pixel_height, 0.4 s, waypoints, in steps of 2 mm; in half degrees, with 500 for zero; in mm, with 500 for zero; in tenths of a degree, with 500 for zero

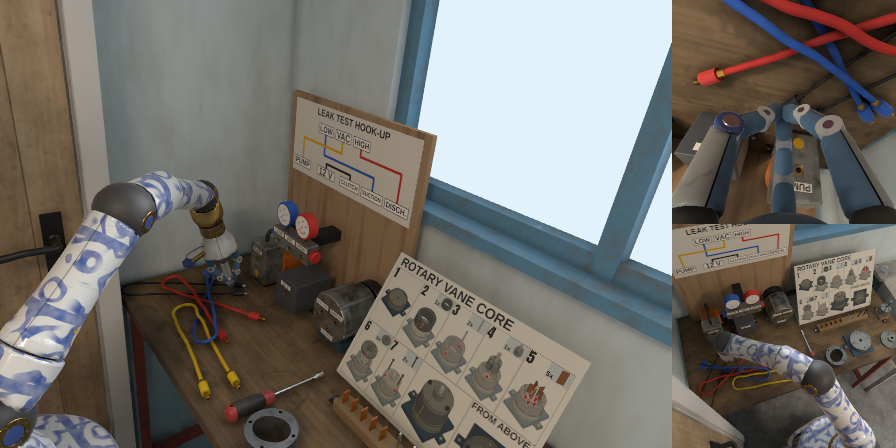R -210 666 1071, 23 96 16, -38 -6 92, 1, tips 0 -10 147, 5 3 147, -9 5 147. Base. Camera 1536, 4 41 91, 99 -10 0

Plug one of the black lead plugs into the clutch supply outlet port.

R235271424501534505531t500485499i516509499m489507499 B500500500
